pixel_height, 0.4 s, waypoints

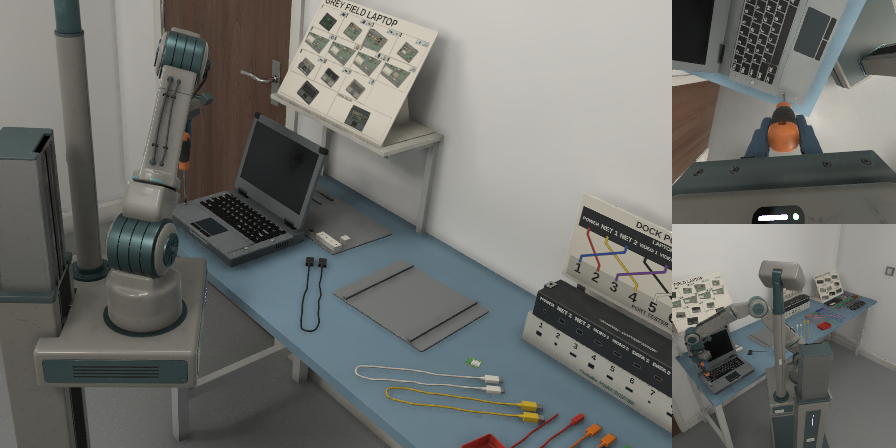R -333 810 1826, 5 100 -3, -40 0 -92, 31. Base. Camera 1013, 4 48 87, 100 -8 0

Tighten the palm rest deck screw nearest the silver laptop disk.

R183146199502606500490 B500500500
